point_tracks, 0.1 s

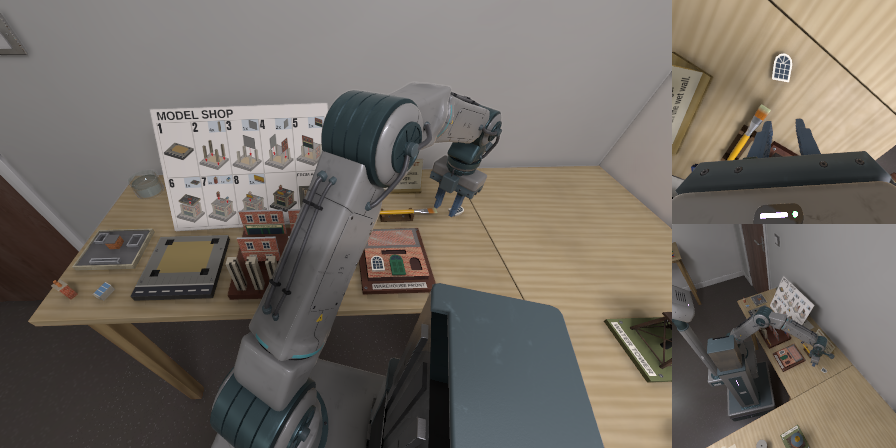R 281 -43 740, -1 70 71, 68 53 -51, 33. Base. Head -76 46. Camera 570, 0 -69 -72
0: (459.6, 166.8, 0.655)
1: (436.0, 201.1, 0.754)
2: (453.9, 211.4, 0.727)
base: (0.000, 0.000, 0.000)
head: (-1.327, 0.804)

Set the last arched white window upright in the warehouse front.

0: (471.2, 160.3, 0.680)
1: (448.1, 193.4, 0.782)
2: (463.8, 204.5, 0.751)
